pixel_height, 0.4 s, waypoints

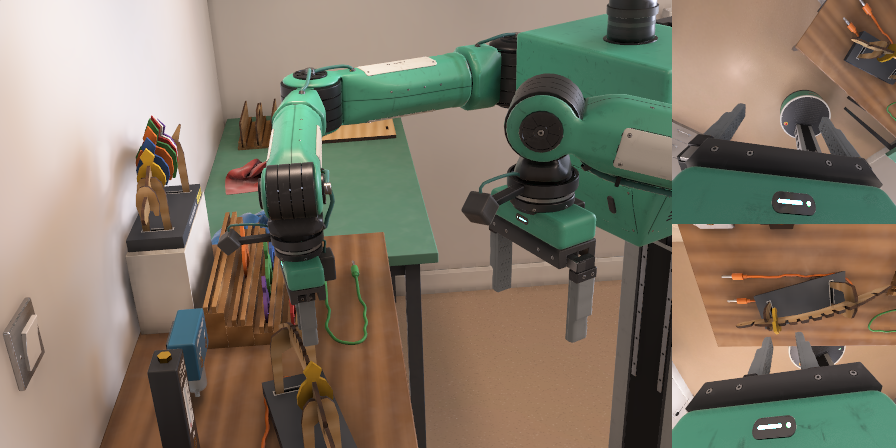R -86 630 997, 1 100 0, -19 0 98, 34. L 180 478 779, -1 100 1, -47 -1 89, 110. Camera 852, -3 43 90, 100 7 0

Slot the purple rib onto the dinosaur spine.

R288282240501556500500 L536301374500500500500
